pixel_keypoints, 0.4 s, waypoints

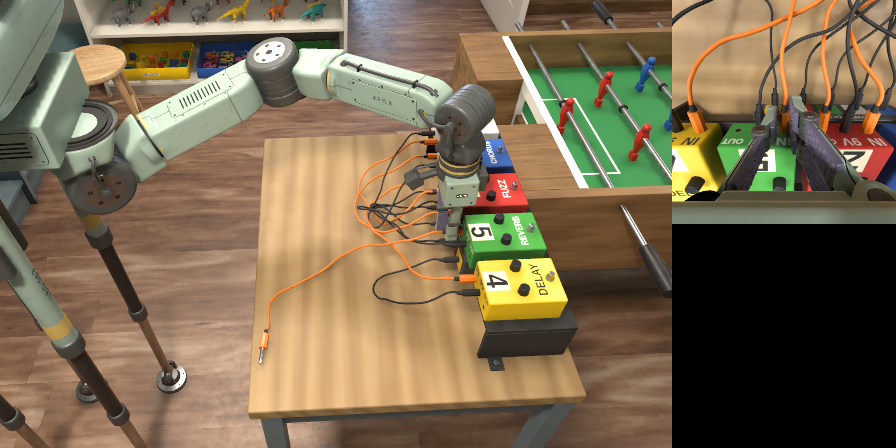R 205 7 987, 6 68 73, -5 -73 68, 12. Base. Camera 843, 0 -68 -73

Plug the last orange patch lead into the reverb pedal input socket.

R619429499613510504610497495 B500500500
